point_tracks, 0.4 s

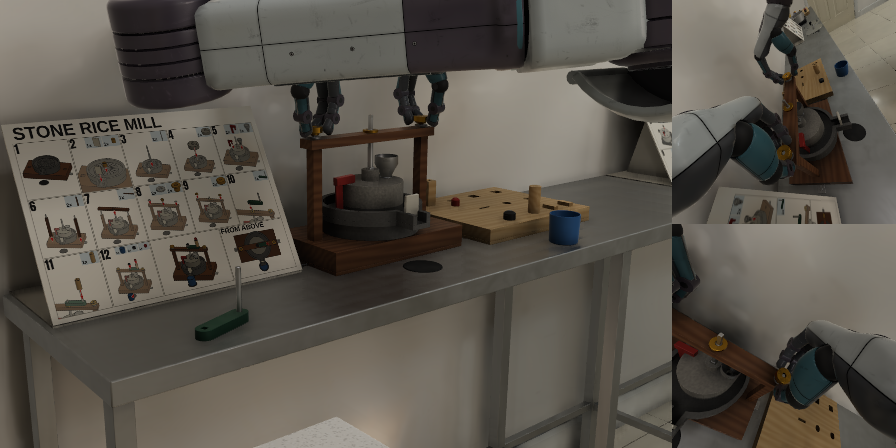R 162 -203 1541, 2 96 26, -61 -20 77, 28, tips 21 34 153, 34 83 155, 9 82 154. L -37 -167 1387, -1 97 24, -52 20 -83, 28, tips 22 -34 153, 34 -83 155, 8 -82 154. Base. Camera 419, 0 -97 -25
0: (422.7, 48.0, 1.510)
1: (431.1, 115.0, 1.523)
2: (413.2, 112.6, 1.560)
3: (0.021, 0.034, 0.153)
4: (0.034, 0.083, 0.155)
5: (0.009, 0.082, 0.154)
10: (313.3, 49.8, 1.358)
11: (305.0, 124.4, 1.367)
12: (320.4, 121.6, 1.407)
13: (0.022, -0.034, 0.153)
14: (0.034, -0.083, 0.155)
15: (0.008, -0.082, 0.154)
base: (0.000, 0.000, 0.000)

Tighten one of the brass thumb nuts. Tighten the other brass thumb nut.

0: (423.6, 47.5, 1.511)
1: (435.0, 113.9, 1.535)
2: (408.5, 112.8, 1.549)
3: (0.021, 0.033, 0.153)
4: (0.034, 0.085, 0.155)
5: (0.009, 0.083, 0.154)
10: (314.1, 48.8, 1.356)
11: (314.4, 124.1, 1.363)
12: (312.7, 120.0, 1.411)
13: (0.021, -0.034, 0.153)
14: (0.034, -0.084, 0.155)
15: (0.008, -0.083, 0.154)
